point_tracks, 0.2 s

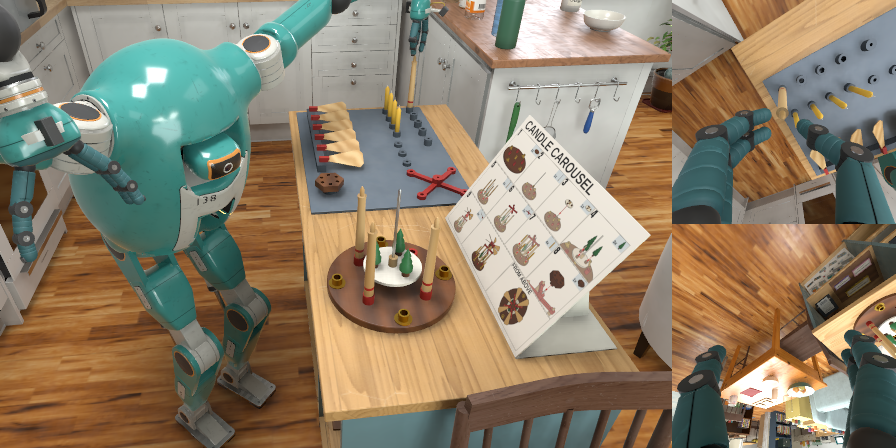R -323 -5 656, 27 87 40, 58 -48 66, 126, tips 0 -75 146, 12 74 147, -12 74 147. L 246 -543 1584, -2 81 59, -39 54 -75, 27, tips 0 23 145, 12 -22 147, -12 -22 146. Base. Camera 728, 1 -80 -60
0: (34.4, 129.9, 0.607)
1: (26.7, 248.3, 0.607)
2: (130.3, 193.3, 0.704)
3: (0.000, -0.075, 0.146)
4: (0.012, 0.074, 0.147)
5: (-0.012, 0.074, 0.147)
10: (419.3, 6.3, 1.513)
11: (412.6, 49.5, 1.566)
12: (416.9, 45.2, 1.602)
13: (0.000, 0.023, 0.145)
14: (0.012, -0.022, 0.147)
15: (-0.012, -0.022, 0.146)
base: (0.000, 0.000, 0.000)

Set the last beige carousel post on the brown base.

0: (34.4, 129.9, 0.607)
1: (26.7, 248.3, 0.607)
2: (130.2, 193.3, 0.704)
10: (418.9, 7.8, 1.515)
11: (412.3, 50.9, 1.568)
12: (416.6, 46.5, 1.604)
14: (0.012, -0.022, 0.146)
